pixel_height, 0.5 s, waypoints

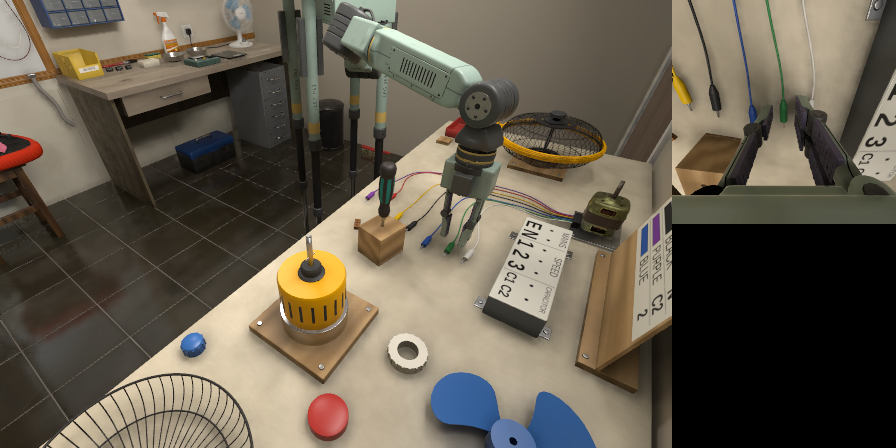R 231 422 522, -3 100 -7, 80 -2 -60, 28. Base. Camera 463, -1 61 79, 100 1 0

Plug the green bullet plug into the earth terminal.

R453238021500499503500 B500500500
